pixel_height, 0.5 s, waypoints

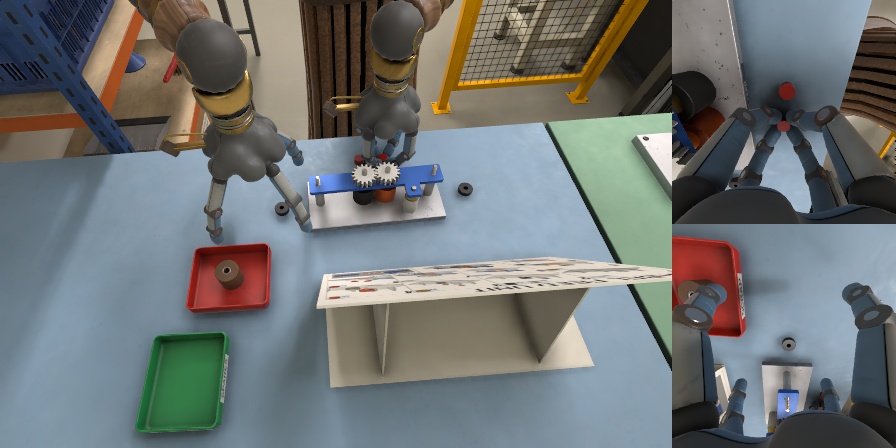R -159 551 406, 0 100 0, 60 0 80, 195, tips 0 -109 179, 111 0 179, 0 109 179, -110 0 179. L 83 611 550, 0 100 1, -77 0 64, 18, tips 0 18 179, 18 0 180, 0 -20 179, -19 0 180. Base. Camera 630, -3 85 52, 100 3 0

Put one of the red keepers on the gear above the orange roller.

R259194079500500500476t500515500i483500500m500485499r516500499 L383145052500500500482t500482489i476500483m500526484r527500482 B500500500
